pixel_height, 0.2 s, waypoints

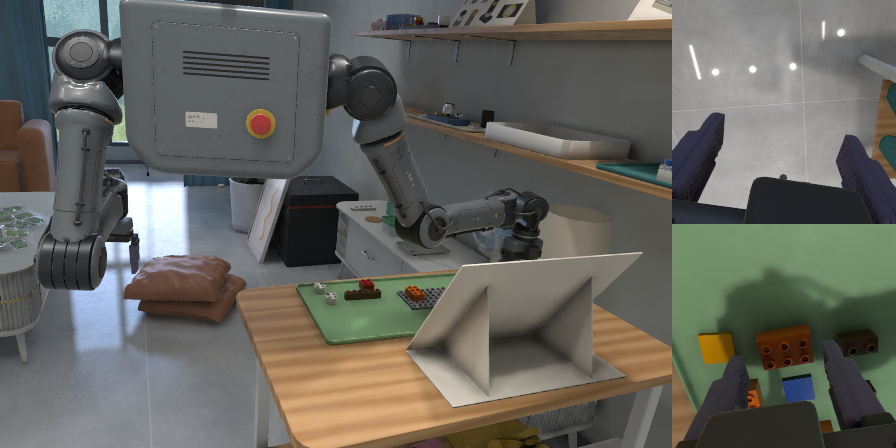R 525 536 1259, -1 100 0, -93 0 -37, 62. L -506 525 1146, 0 100 0, 99 0 10, 94. Base. Camera 591, 2 31 95, 100 -8 0

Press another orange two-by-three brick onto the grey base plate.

R514280053500500500500 L111266065 B500500500
